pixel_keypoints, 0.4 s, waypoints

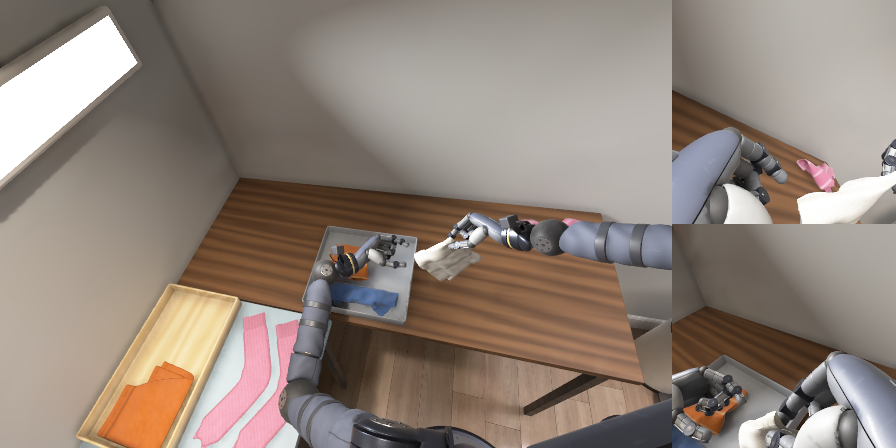R 292 47 834, -60 54 59, -10 -78 62, 0, tips 16 38 123, 17 53 124, 6 45 63, -10 43 56, -22 42 50. L 185 83 917, 97 21 -11, -24 79 -57, 31, tips 15 -15 124, 15 -79 126, 6 -44 75, -10 -40 66, -22 -39 59. Base. Camera 972, -14 -61 -78

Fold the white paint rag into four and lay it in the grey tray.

R655487500t504526488i505476487m500500500r499500501l500500500 L526531499567559496570532502t500500500i500500500m500500500r500500500l500500499 B500500500
